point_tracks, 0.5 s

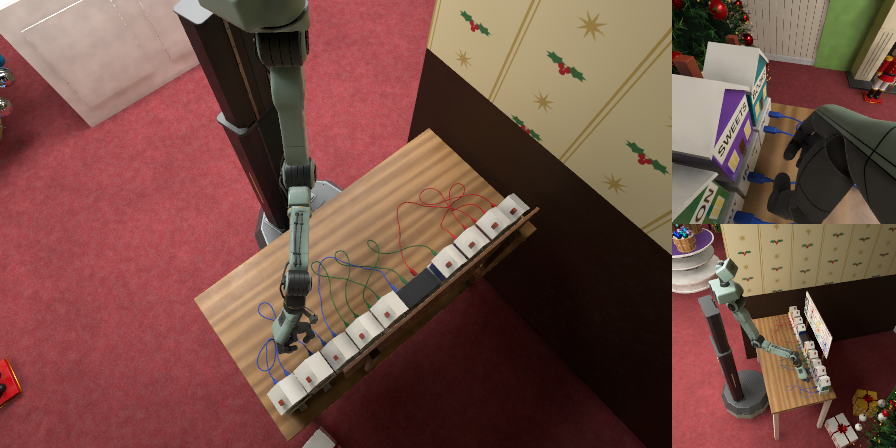R -110 388 1366, 42 61 67, -84 54 3, 11, tips 22 35 129, 23 78 131, 8 53 89, -13 48 80. Base. Camera 1485, -4 -38 -92
0: (282.0, 327.2, 1.286)
1: (304.8, 341.3, 1.366)
2: (296.9, 346.3, 1.367)
3: (0.022, 0.035, 0.129)
4: (0.023, 0.078, 0.131)
5: (0.008, 0.053, 0.089)
6: (-0.013, 0.048, 0.080)
base: (0.000, 0.000, 0.000)

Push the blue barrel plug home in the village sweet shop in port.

0: (256.2, 297.9, 1.261)
1: (282.7, 312.9, 1.341)
2: (271.3, 320.2, 1.343)
3: (0.022, 0.026, 0.129)
4: (0.022, 0.085, 0.130)
5: (0.008, 0.053, 0.090)
